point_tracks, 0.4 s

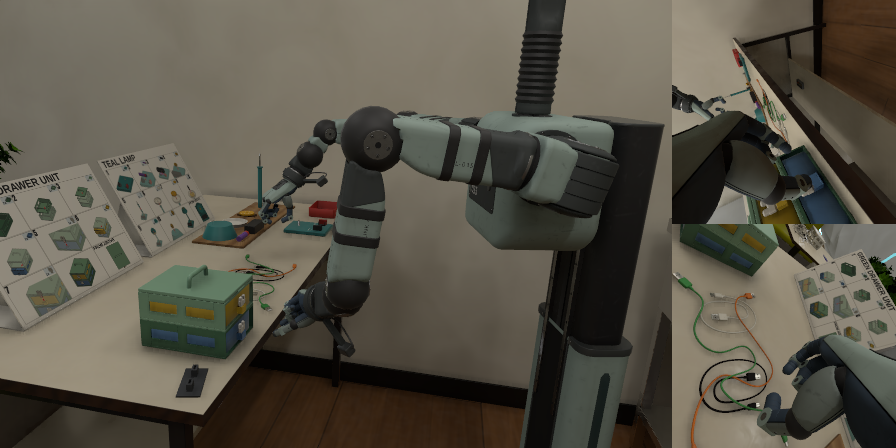R -156 0 1388, -4 96 28, -88 10 -46, 15, tips 14 20 91, 14 59 91, 5 37 62, -8 34 56. L -103 196 1014, -80 53 29, -18 25 -95, 18, tips 13 -18 105, 13 -61 105, 5 -37 63, -9 -34 55. Base. Camera 1323, 4 -96 -27
0: (275.9, 177.9, 1.355)
1: (281.7, 222.4, 1.396)
2: (269.1, 223.7, 1.380)
3: (0.014, 0.020, 0.091)
4: (0.014, 0.059, 0.091)
5: (0.005, 0.037, 0.062)
6: (-0.008, 0.034, 0.056)
10: (330.9, 294.8, 0.979)
11: (278.2, 330.2, 0.995)
12: (283.8, 321.5, 1.032)
13: (0.013, -0.018, 0.105)
14: (0.013, -0.061, 0.105)
15: (0.005, -0.037, 0.063)
16: (-0.009, -0.034, 0.055)
base: (0.000, 0.000, 0.000)

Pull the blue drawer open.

0: (276.2, 193.9, 1.367)
1: (281.9, 237.5, 1.409)
2: (269.6, 239.0, 1.393)
3: (0.014, 0.021, 0.090)
4: (0.014, 0.059, 0.092)
5: (0.005, 0.037, 0.063)
6: (-0.008, 0.034, 0.055)
10: (306.2, 303.9, 0.992)
11: (254.6, 338.9, 1.008)
12: (260.8, 329.9, 1.045)
15: (0.005, -0.037, 0.062)
16: (-0.009, -0.034, 0.054)
